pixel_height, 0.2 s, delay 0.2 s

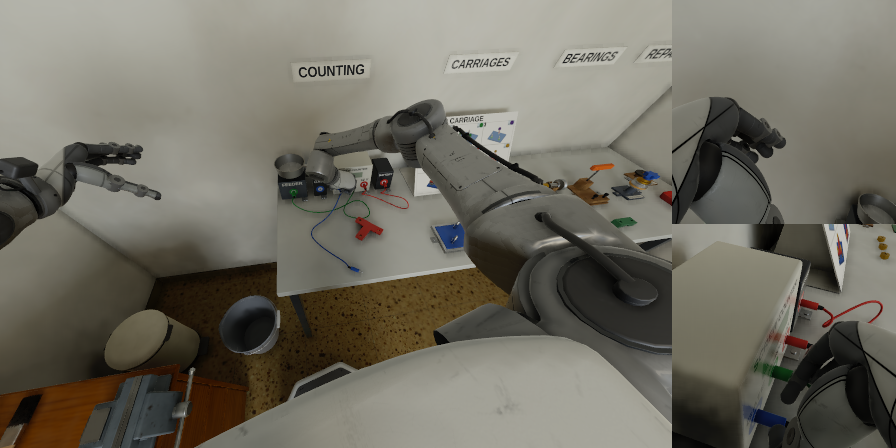R 22 623 690, -16 90 40, 98 12 13, 11, tips 17 31 122, 18 70 124, 7 47 80, -11 43 71. L -392 289 371, 51 63 59, 60 24 -77, 104, tips 9 10 133, 25 -112 135, 7 -113 135, -11 -113 131. Base. Camera 676, 0 78 63, 100 0 0

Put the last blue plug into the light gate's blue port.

R341190075499523499501t500499500i500500500m500501500r500500500 L143170388500500500500 B500500500
